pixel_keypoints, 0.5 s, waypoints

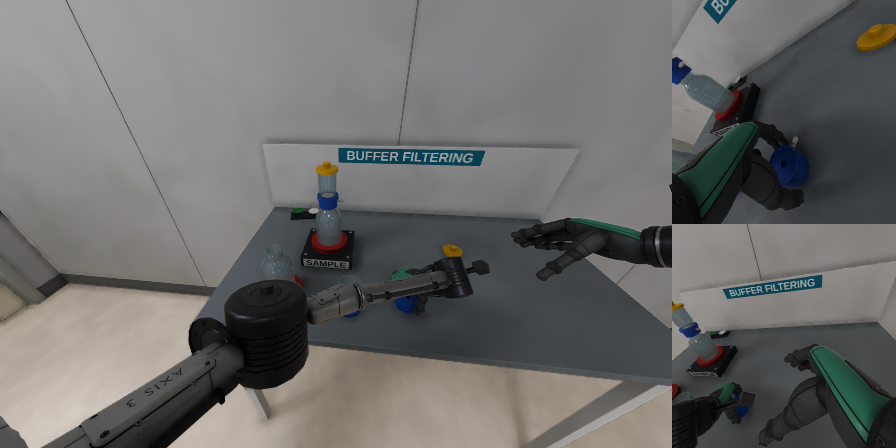R 380 57 438, -67 49 55, 28 -53 80, 96, tips 15 -12 123, 21 106 124, 4 106 125, -13 107 122, -28 104 102. L 196 201 608, 0 83 56, 33 53 -78, 69, tips 15 -5 125, 23 -89 126, 6 -88 125, -10 -40 66, -22 -39 60. Base. Camera 533, -1 -83 -55

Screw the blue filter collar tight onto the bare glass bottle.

R775497500t500500500 L579561501580626509563594493t500494500i500507500m500509500l500500500
